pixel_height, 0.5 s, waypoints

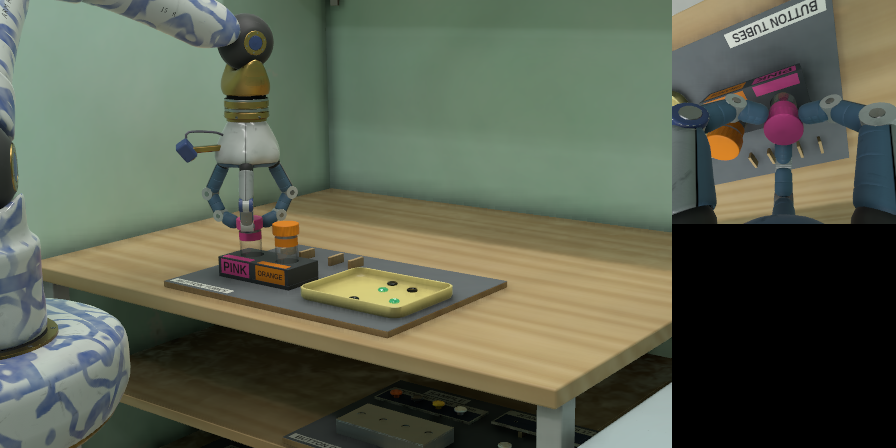R -127 334 1482, -2 100 -1, -3 1 100, 33, tips 0 -24 132, 21 11 132, -22 12 132. Base. Camera 406, -1 22 98, 100 3 0

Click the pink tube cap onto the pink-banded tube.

R244212096499500500511t500495501i505503500m496503501
